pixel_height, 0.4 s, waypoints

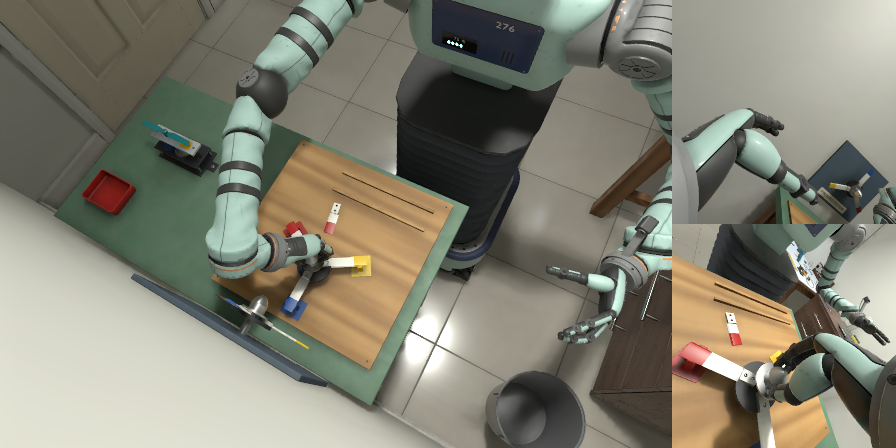R -138 791 254, 1 100 0, 96 -1 27, 21, tips 12 21 105, 20 54 106, 5 54 105. L 260 690 139, -99 -11 1, -1 12 99, 81, tips 13 10 103, 18 -89 104, 3 -89 105. Base. Camera 867, -11 92 37, 99 11 0

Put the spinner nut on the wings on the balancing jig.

R311257070504500501485t501512497i499492498m500495498 L559300177 B500500500
